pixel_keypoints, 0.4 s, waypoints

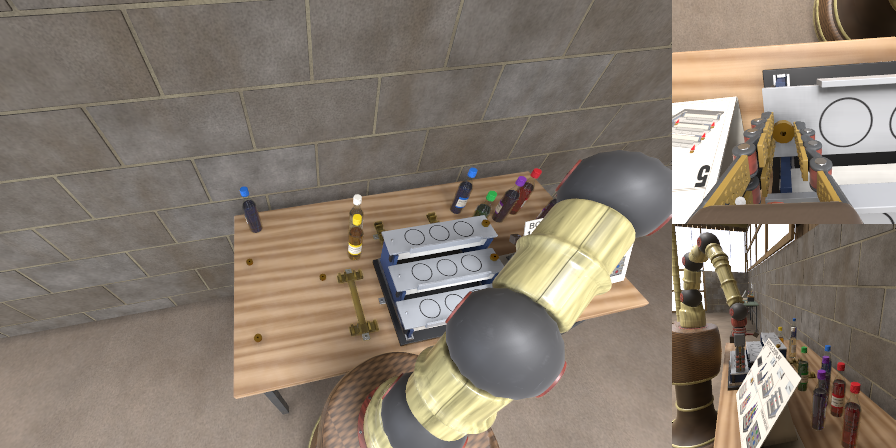R 527 207 950, 0 63 78, -98 14 -11, 22. Base. Camera 1721, 0 -63 -77

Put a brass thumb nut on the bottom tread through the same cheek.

R684568502671602493661594510 B500500500
